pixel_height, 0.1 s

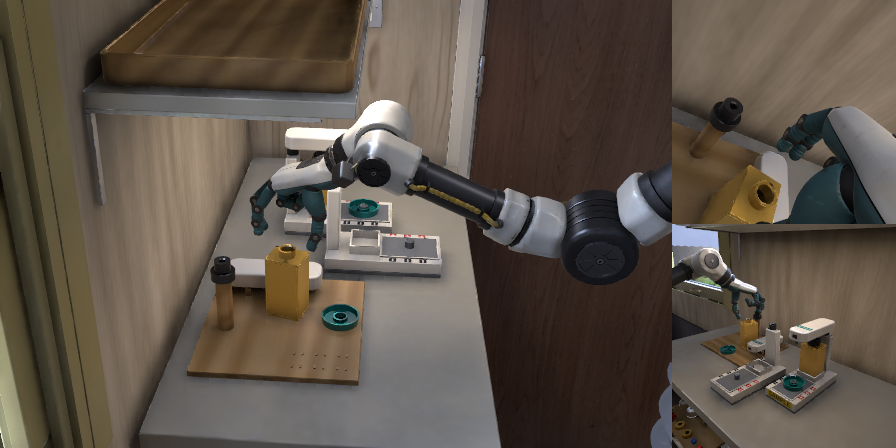R -64 568 1044, -17 98 6, -93 -18 33, 66, tips 15 6 125, 23 87 126, 7 87 125, -10 41 66, -21 39 59. Base. Camera 715, 1 47 88, 100 -2 0

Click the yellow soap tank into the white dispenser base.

R286237140500500500500t500500500i500500500r500500499l500500500 B500500500
